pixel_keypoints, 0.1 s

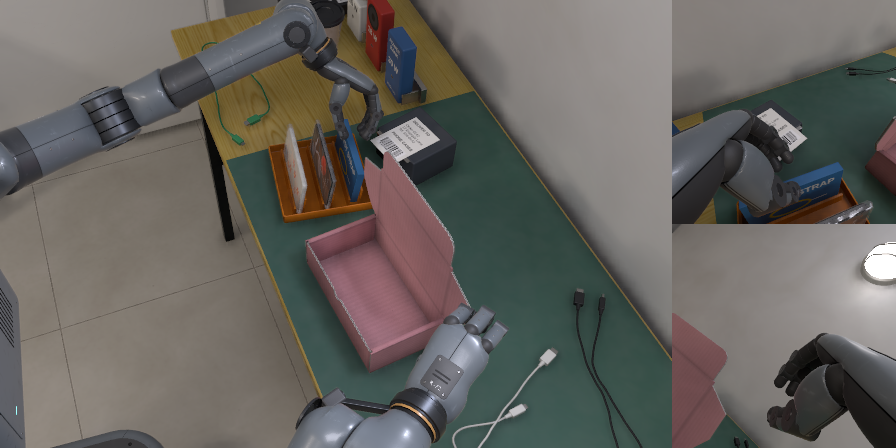R 160 139 948, 41 -8 91, 45 -85 -28, 22, tips 17 27 123, 25 66 125, 6 66 124, -14 66 121. L 33 -166 1369, -1 93 37, -97 8 -23, 22, tips 17 -28 123, 25 -66 124, 6 -66 124, -14 -67 121. Base. Camera 1861, 0 -61 -79

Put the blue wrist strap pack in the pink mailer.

R599699500620683499634646501t500500500i500499500m500501500r500500500 L516273514505373514525372513t500500501i500500500m500502500r500503500 B500500500
